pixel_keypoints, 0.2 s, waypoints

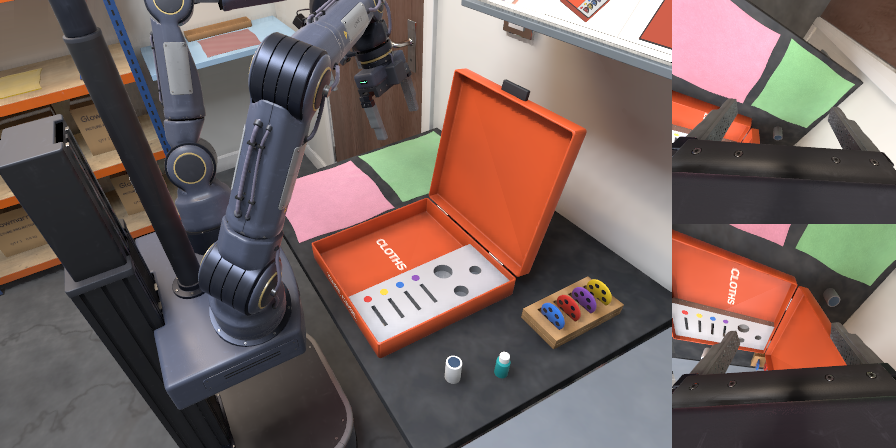R 125 -214 943, 37 79 49, 60 -61 52, 110. L 27 -367 1134, 33 77 55, 60 -62 50, 110. Base. Camera 725, -10 -75 -65

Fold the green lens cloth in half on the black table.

R543267546543370547581326530 L497215533531267522495303535 B500500500
